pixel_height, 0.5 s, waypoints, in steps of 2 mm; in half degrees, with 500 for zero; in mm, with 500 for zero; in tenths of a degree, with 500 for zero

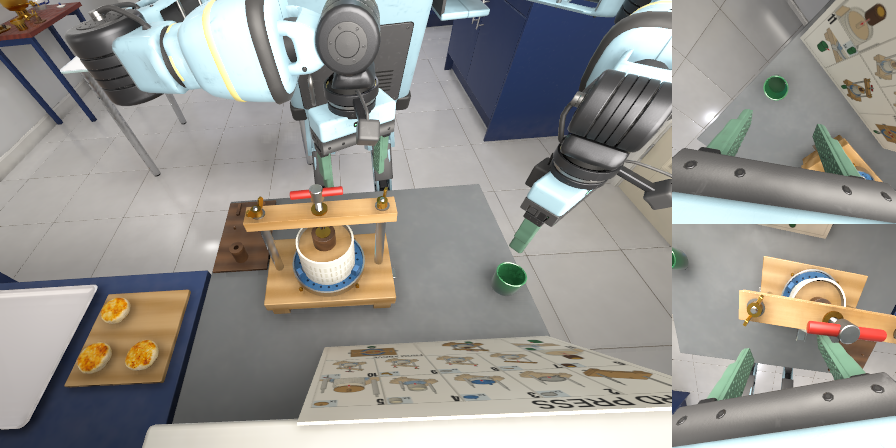R 4 336 379, 0 100 0, -91 0 -41, 80. L 290 407 300, 0 100 0, -81 0 -58, 78. Base. Camera 1340, -6 77 63, 100 8 0

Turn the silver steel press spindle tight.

R333190501500486500499 L535229466 B500500500
